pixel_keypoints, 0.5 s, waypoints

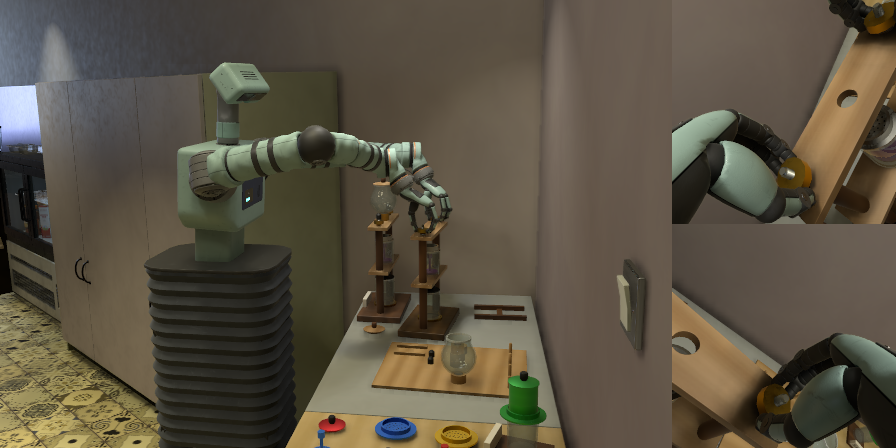R 234 12 1911, 3 98 19, 90 5 -42, 23, tips 12 21 104, 18 58 106, 3 57 104. L 292 -19 2068, 2 98 19, -76 -11 64, 24, tips 15 -21 105, 18 -58 105, 3 -56 105. Base. Camera 697, -3 -98 -20

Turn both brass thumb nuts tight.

R585438501576505494594504508t500497500i500502500m500504500 L598428501589489496608489507t500502500i500498500m500498500 B500500500
